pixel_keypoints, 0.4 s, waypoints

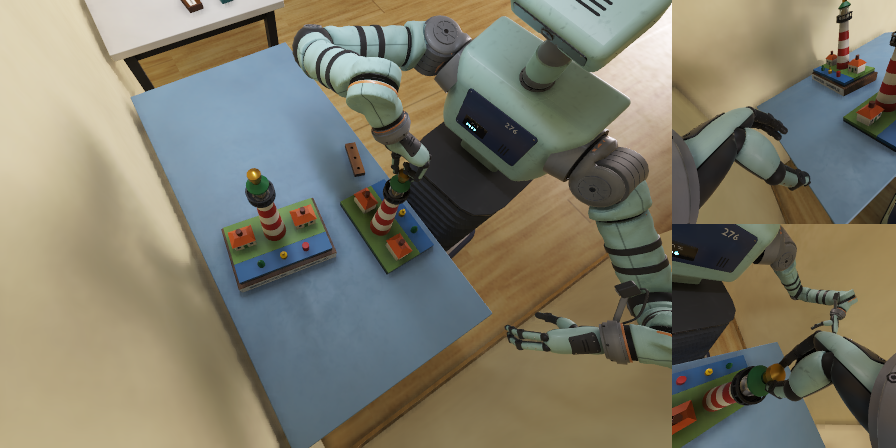R 139 -102 611, -5 39 92, 86 48 -16, 12, tips 13 22 105, 12 56 106, 5 36 62. L 371 194 588, -21 -2 98, 92 -35 20, 59, tips 12 -4 104, 18 -76 105, 4 -75 105. Base. Camera 819, 5 -39 -92

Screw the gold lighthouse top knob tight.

R586365503565418504569429501t501517494i503482493m500500496 L751685500705632501671659499t500500500i500500500m500500500 B500500500
